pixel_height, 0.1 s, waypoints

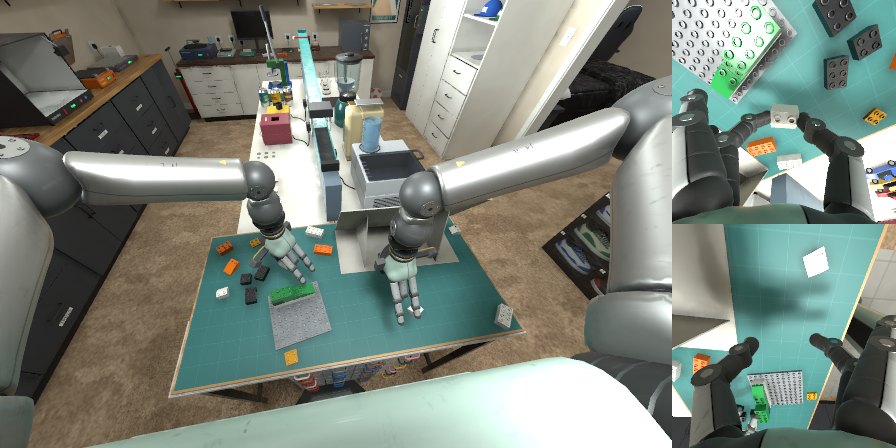R 145 561 274, 0 100 0, 30 0 -96, 59, tips 0 -39 145, 23 101 131, 0 38 146, -23 102 129. L -157 588 356, 0 100 1, -85 0 52, 24, tips 0 22 144, 23 -88 140, 0 -20 145, -23 -87 141. Base. Camera 696, 0 76 65, 100 0 0

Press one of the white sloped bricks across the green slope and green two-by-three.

R389281135499499500501t500499500i500502498m500500500r500500500 L288269113499537501486t500470485i500504502m500542475r500502501 B501500500
